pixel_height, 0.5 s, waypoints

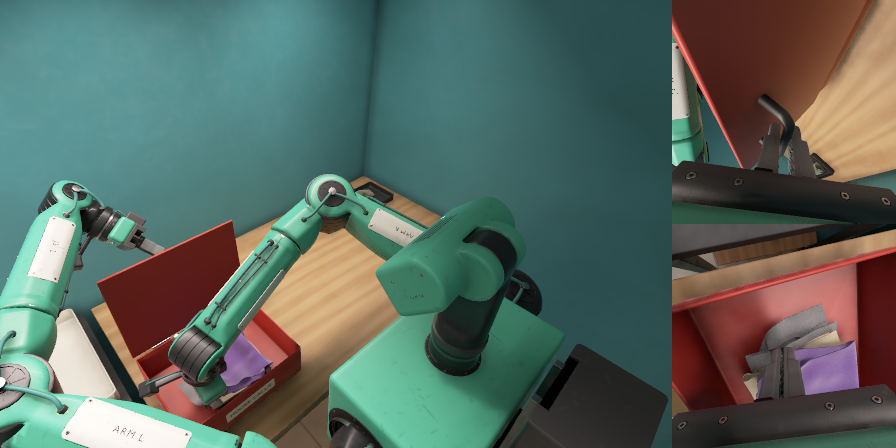R -249 789 448, -16 96 24, -63 -29 72, 2. L -335 574 618, 75 66 6, -56 59 59, 10. Base. Camera 841, 2 61 79, 100 -3 0

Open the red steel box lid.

R205388054500500500513 L168256267501500501499
